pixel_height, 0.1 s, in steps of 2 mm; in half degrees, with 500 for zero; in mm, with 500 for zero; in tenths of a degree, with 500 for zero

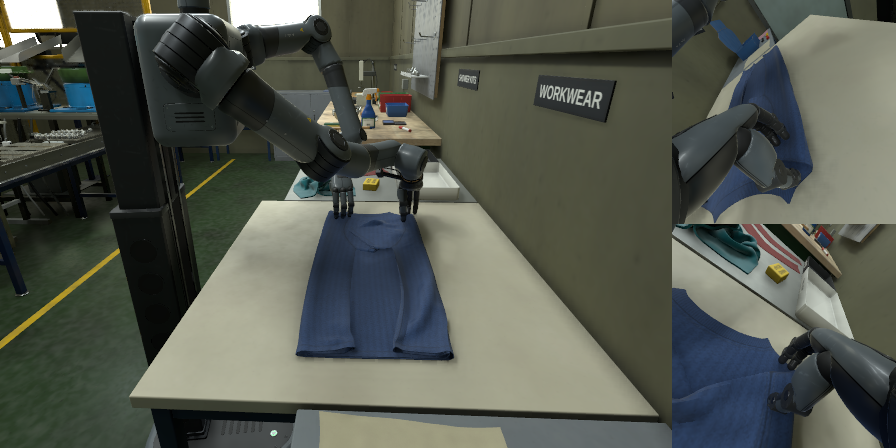R 212 443 1137, 0 100 -2, 22 2 98, 48, tips 17 15 124, 26 79 125, 6 79 125, -15 79 121. L 4 444 1166, -1 100 -4, -13 4 99, 48, tips 17 -15 124, 26 -79 125, 6 -79 124, -15 -79 121. Base. Camera 1268, 0 39 92, 100 1 0

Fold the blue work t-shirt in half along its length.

R403214410500500500499t500500500i500500500m500500500r500500500 L337211410500500500499t500500500i500500500r500500500 B500500500
